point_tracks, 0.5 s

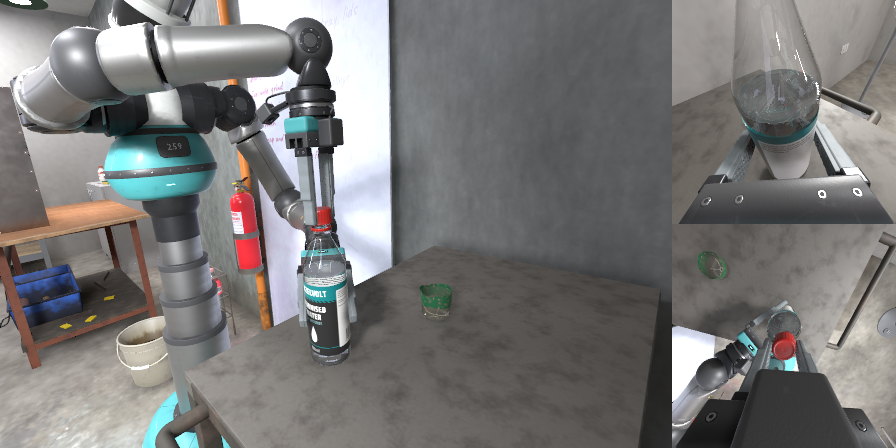R -24 -16 490, 7 97 24, -55 23 -80, 33. L -12 144 509, 9 60 -79, -100 8 -5, 66. Camera 1100, -7 -97 -24
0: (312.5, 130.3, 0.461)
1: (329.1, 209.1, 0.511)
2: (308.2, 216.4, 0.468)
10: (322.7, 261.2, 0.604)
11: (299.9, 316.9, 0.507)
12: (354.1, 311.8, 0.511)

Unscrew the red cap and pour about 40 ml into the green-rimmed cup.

0: (311.8, 124.2, 0.459)
1: (321.4, 205.8, 0.497)
2: (315.4, 208.5, 0.479)
10: (322.6, 261.2, 0.604)
11: (301.2, 316.7, 0.507)
12: (352.7, 311.8, 0.511)
